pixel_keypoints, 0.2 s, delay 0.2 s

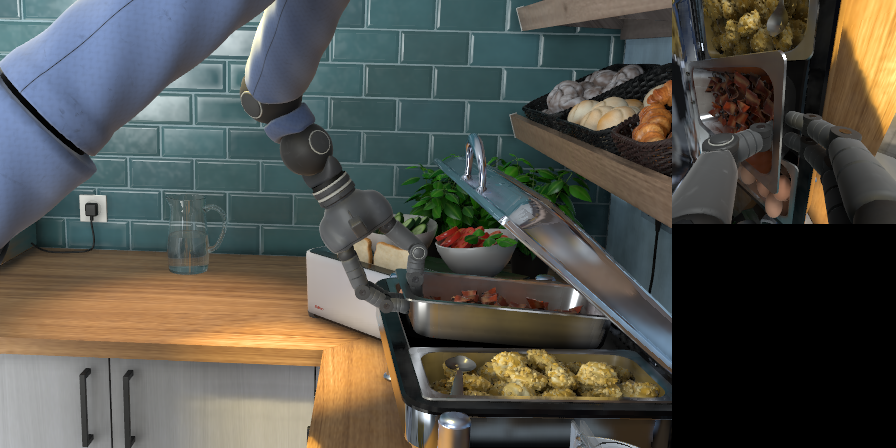R 103 105 1218, 56 81 18, -83 55 9, 2, tips 0 -14 176, 15 11 178, -15 11 178. Camera 612, 2 -98 -21

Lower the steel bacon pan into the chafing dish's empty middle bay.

R522518502572606502563616501t500525487i500481491m500481491
